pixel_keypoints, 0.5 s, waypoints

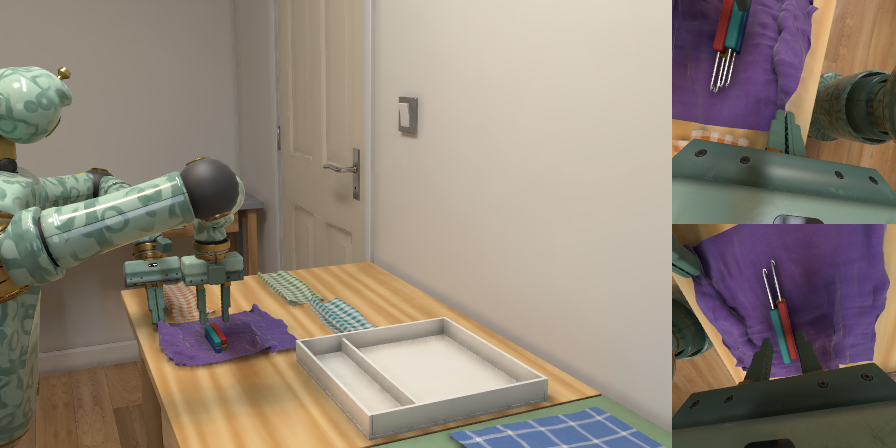R -237 180 1380, 0 98 21, 92 -8 37, 32. L -365 193 1456, 18 96 -21, -92 9 -38, 2. Base. Camera 521, -1 -98 -21

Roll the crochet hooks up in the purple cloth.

R362550460 L315554501316640499330637501 B500500500
